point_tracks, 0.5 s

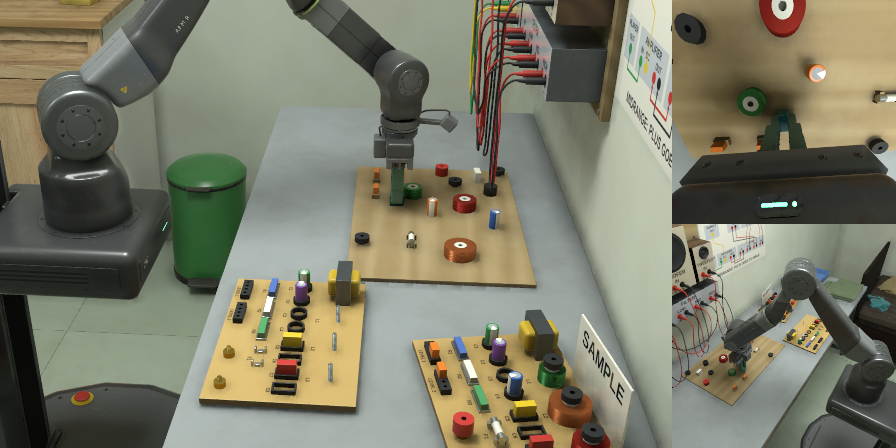R 111 -54 1650, -1 89 45, -2 45 -89, 11. Base. Camera 735, 1 -89 -46
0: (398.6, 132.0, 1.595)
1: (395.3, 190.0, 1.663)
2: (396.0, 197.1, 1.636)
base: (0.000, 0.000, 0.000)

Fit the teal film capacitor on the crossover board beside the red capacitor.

0: (398.8, 109.8, 1.572)
1: (395.6, 169.8, 1.639)
2: (396.2, 176.0, 1.614)
